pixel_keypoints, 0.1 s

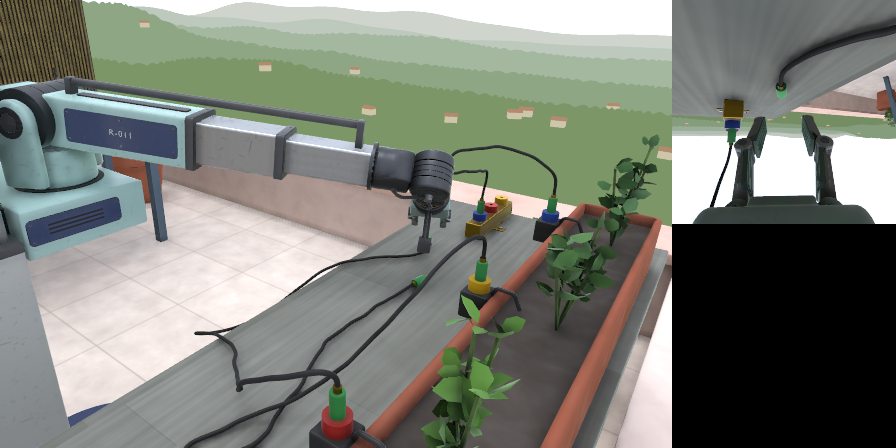R 197 -10 1071, 15 31 94, -98 -9 19, 46. Base. Camera 477, 1 -92 -39

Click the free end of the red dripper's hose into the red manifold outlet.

R594464505608496505577492505 B500500500
